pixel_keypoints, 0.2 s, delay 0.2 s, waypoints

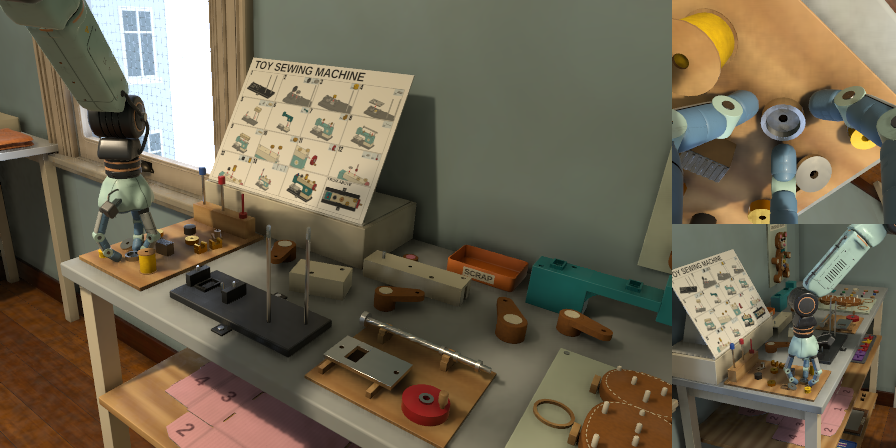R -380 51 967, -4 93 36, -90 -19 39, 38, tips 0 -27 147, 24 13 146, -23 13 146. Base. Camera 435, 5 -93 -37

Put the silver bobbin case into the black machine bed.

R291448500307543502288535498t500507500i495498500m505498500
